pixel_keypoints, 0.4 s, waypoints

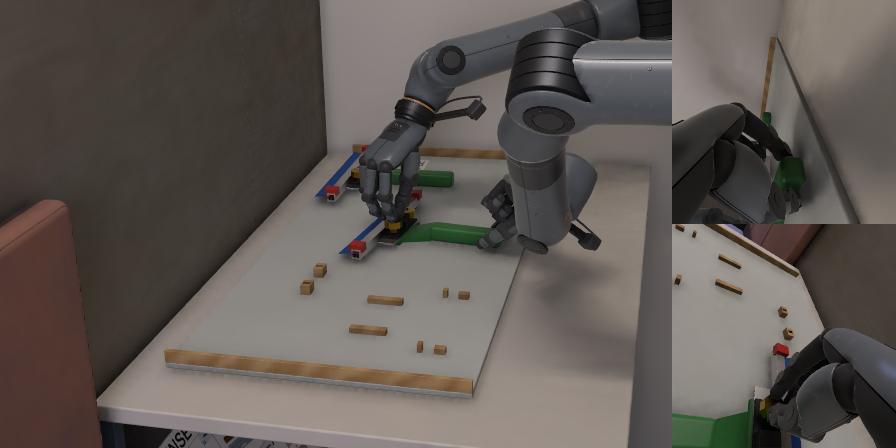R 86 -20 1694, 0 95 32, -74 22 -64, 5, tips 17 36 124, 24 57 124, 6 58 124, -13 40 67. L 227 16 1671, -59 58 57, -27 52 -81, 10, tips 15 -28 123, 25 -65 126, 6 -45 63, -14 -43 56. Camera 650, -5 -93 -36

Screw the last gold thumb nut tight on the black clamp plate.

R558373502565485500547488505t500500500i500502501m500500500r500500500 L704447501649524503651514498t507471489i498529487m500500500r500500500
